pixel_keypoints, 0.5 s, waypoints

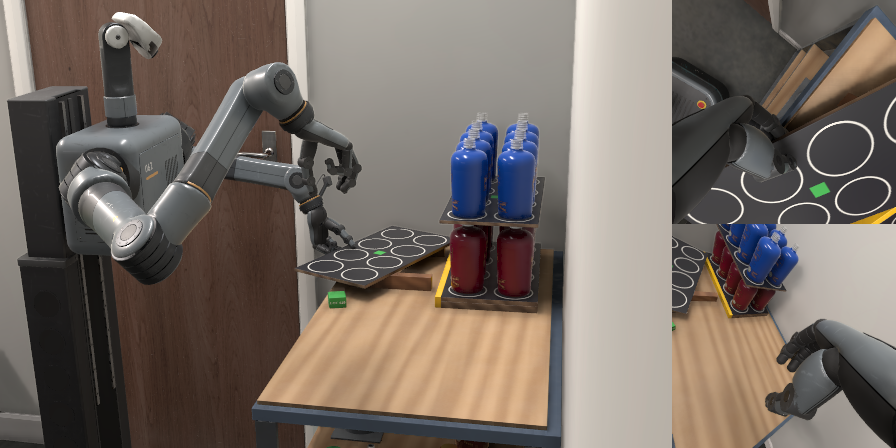R -15 -71 1676, 3 96 29, 92 -14 36, 41, tips 17 18 124, 26 75 125, 6 75 125, -13 40 67. L 35 63 2359, 82 49 -30, 33 -83 -46, 7, tips 17 -36 124, 25 -60 125, 6 -60 125, -13 -40 67. Base. Camera 803, -3 -96 -29

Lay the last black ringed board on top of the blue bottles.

R489345500475444499507438501t500500500i500500500m500500500r500500499 L473506502513528500511538498t504467483i498522492m500520491r500500495 B500500500
